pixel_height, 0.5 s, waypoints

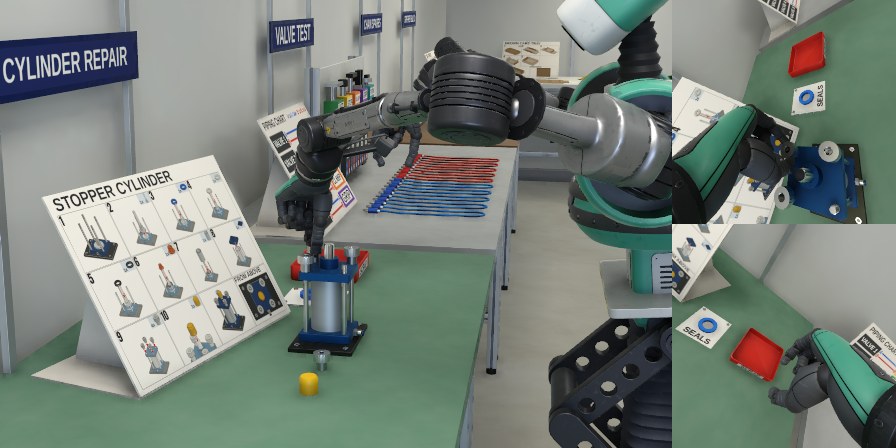R 112 295 1867, 0 100 0, -98 0 21, 23, tips 15 20 124, 15 73 125, 6 44 75, -10 40 66, -22 39 60. L -36 380 1532, 0 100 -1, 32 -1 -95, 8, tips 13 -30 123, 16 -63 125, 6 -44 67, -10 -40 59, -21 -39 54. Base. Camera 525, 0 22 98, 100 0 0

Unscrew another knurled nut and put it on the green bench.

R394159230500500500499t500500500i500499500m501500500r500500500l500500500 L313245145501416500492t504486496i501515495m500499496r499498497l500499498 B500500500
